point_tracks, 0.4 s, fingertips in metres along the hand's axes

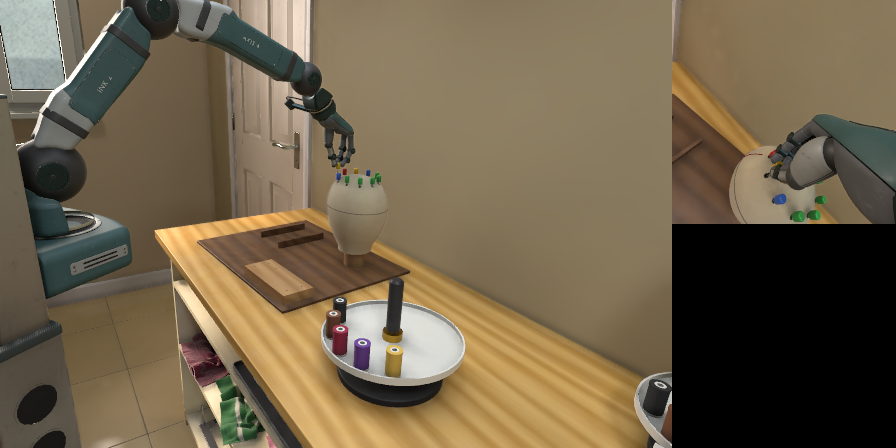R 4 -165 1193, -4 95 31, 80 -16 58, 2, tips 15 39 124, 24 54 126, 7 57 125. Camera 1308, 3 -95 -32
0: (338.2, 114.5, 1.156)
1: (333.0, 161.1, 1.187)
2: (339.8, 160.5, 1.200)
3 thumb: (0.015, 0.039, 0.124)
4 index: (0.024, 0.054, 0.126)
5 middle: (0.007, 0.057, 0.125)

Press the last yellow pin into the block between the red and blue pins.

0: (338.2, 115.9, 1.156)
1: (333.4, 162.5, 1.188)
2: (339.4, 161.9, 1.199)
3 thumb: (0.016, 0.051, 0.120)
4 index: (0.022, 0.048, 0.123)
5 middle: (0.006, 0.051, 0.122)
